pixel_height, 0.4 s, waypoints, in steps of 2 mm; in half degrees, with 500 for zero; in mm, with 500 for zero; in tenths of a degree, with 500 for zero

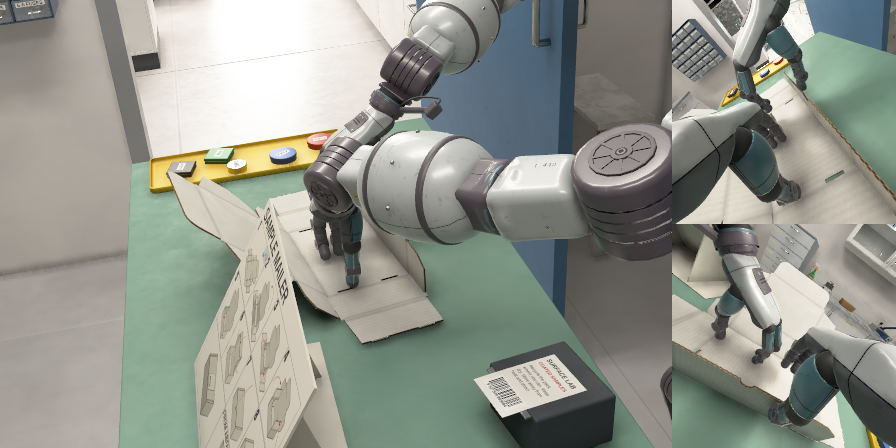R -43 750 1371, -9 100 -3, -94 -9 -32, 69, tips 21 13 153, 30 102 155, 6 103 155. L -63 793 1245, 0 100 0, 32 0 -95, 75, tips 21 -10 154, 30 -107 154, 6 -105 154. Base. Camera 1675, -5 50 86, 100 9 0

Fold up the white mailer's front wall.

R333213455508500475485t502507500i500500500m500500500 L342271432502501500500t497499500i500501500m500495501 B500500500
